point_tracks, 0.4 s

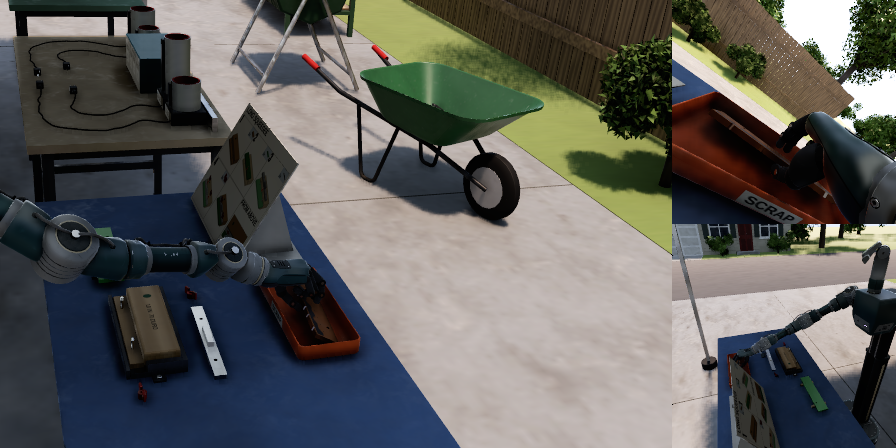R -62 160 1871, 37 76 53, 87 -49 10, 24, tips 15 25 125, 23 64 125, 6 65 126, -10 40 65, -21 38 58. Base. Camera 999, 8 -90 -43
0: (282.7, 257.1, 1.807)
1: (296.6, 304.5, 1.868)
2: (314.9, 293.9, 1.873)
3: (0.015, 0.025, 0.125)
4: (0.023, 0.064, 0.125)
5: (0.006, 0.065, 0.126)
6: (-0.010, 0.040, 0.065)
7: (-0.021, 0.038, 0.058)
base: (0.000, 0.000, 0.000)

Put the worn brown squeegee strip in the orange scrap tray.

0: (277.8, 248.4, 1.794)
1: (292.5, 296.1, 1.856)
2: (310.0, 286.0, 1.860)
3: (0.015, 0.028, 0.125)
4: (0.024, 0.067, 0.125)
5: (0.006, 0.067, 0.125)
6: (-0.010, 0.041, 0.066)
7: (-0.021, 0.039, 0.059)
